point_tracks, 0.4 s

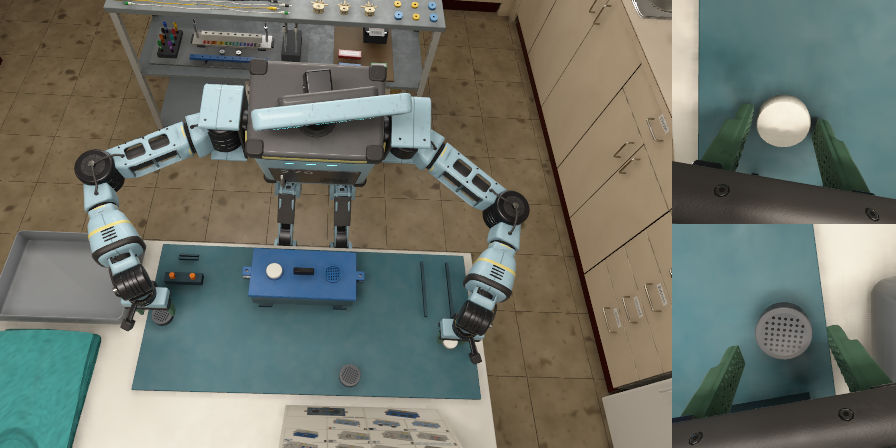R -500 242 1304, -6 49 87, -100 -4 -4, 74. L 333 336 1353, -7 48 87, -100 -6 -4, 53. Base. Camera 1358, 5 -48 -88
0: (143.1, 294.3, 1.200)
1: (173.1, 310.1, 1.306)
2: (138.9, 309.2, 1.302)
10: (462.6, 326.9, 1.248)
11: (437.4, 338.2, 1.351)
12: (462.4, 339.6, 1.354)
base: (0.000, 0.000, 0.000)

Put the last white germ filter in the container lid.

0: (143.2, 294.3, 1.200)
1: (173.2, 310.1, 1.306)
2: (139.0, 309.1, 1.302)
10: (462.6, 326.2, 1.244)
11: (439.6, 337.7, 1.347)
12: (460.0, 338.8, 1.350)
